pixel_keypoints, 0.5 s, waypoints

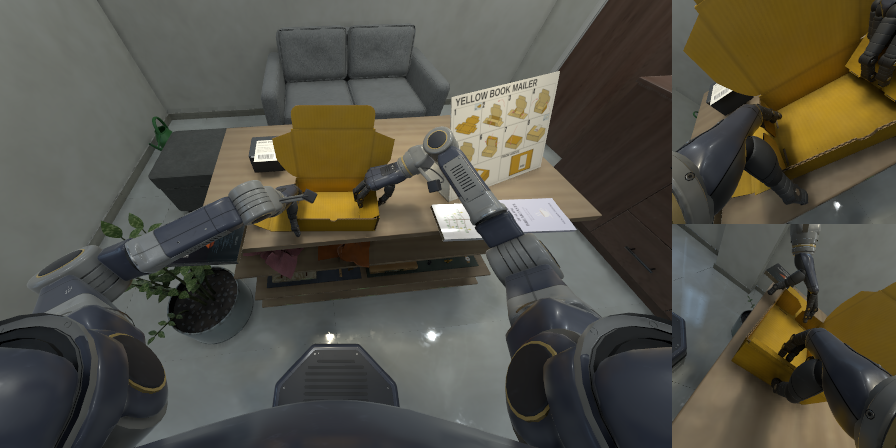R 104 -63 671, -17 57 80, -98 -6 -17, 36, tips 16 26 124, 24 76 125, 6 77 125, -10 41 62, -22 40 56. L -106 -31 657, 20 52 83, 3 85 -53, 96, tips 15 22 118, 20 -112 122, 6 -112 121, -14 -110 118, -28 -110 98. Base. Head 0 54. Camera 552, 0 -58 -81

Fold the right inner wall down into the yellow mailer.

R546429523541473517528472524t500502500i499493500m500492499r500500500l501500499 L447442501462507501464458501t500500500i501495496m496492496r504488495l500497498 B500500500
